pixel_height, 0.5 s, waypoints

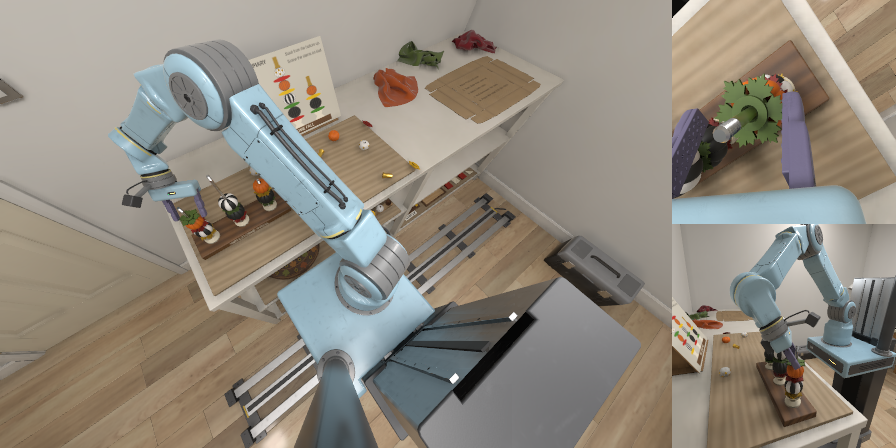R -427 526 298, 10 84 -54, -98 0 -19, 60. Camera 702, 0 89 46, 100 0 0

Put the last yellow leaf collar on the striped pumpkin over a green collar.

R175215176500500500500
